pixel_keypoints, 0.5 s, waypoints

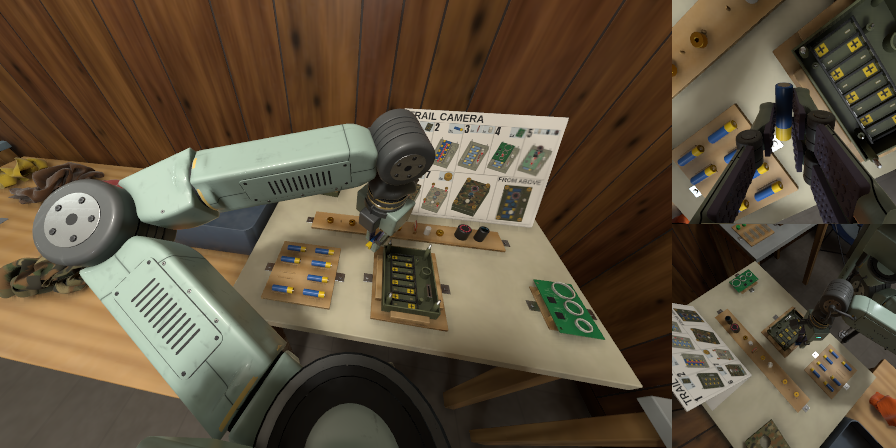R 86 30 492, 3 51 86, 69 61 -39, 13. Base. Camera 489, 0 -70 -71

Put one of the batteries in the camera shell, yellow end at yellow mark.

R582509597568530585568546591 B500500500
